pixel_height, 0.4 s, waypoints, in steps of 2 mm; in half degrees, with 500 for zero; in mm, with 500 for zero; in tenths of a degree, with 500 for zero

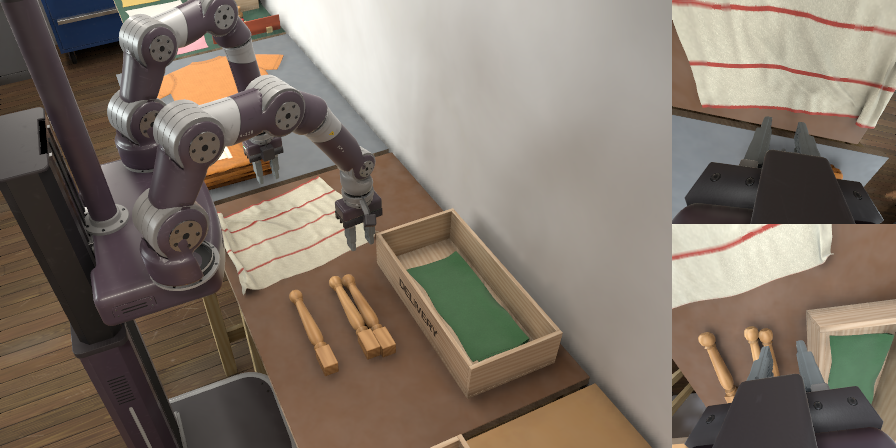R -5 1002 1070, 1 100 -1, 90 0 44, 36. L -251 1033 1380, 0 100 0, -90 0 -44, 35. Base. Camera 1923, -4 66 75, 100 6 0

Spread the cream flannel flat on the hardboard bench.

R369207445501489500500 L313159443500489499500
